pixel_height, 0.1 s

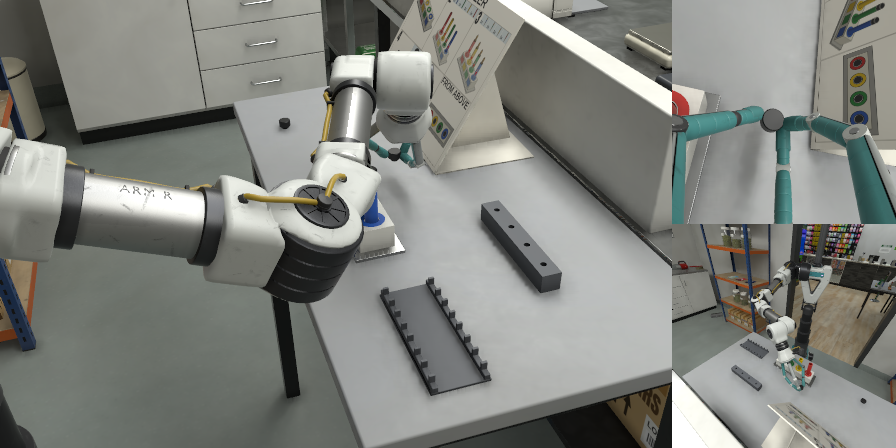R 77 624 1134, 3 75 66, 100 0 -4, 13, tips 0 -30 199, 4 1 200, -4 1 200. Base. Camera 679, -4 56 83, 100 6 0

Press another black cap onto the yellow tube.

R387129116499537501517t500520494i472484485m528485485 B500500500
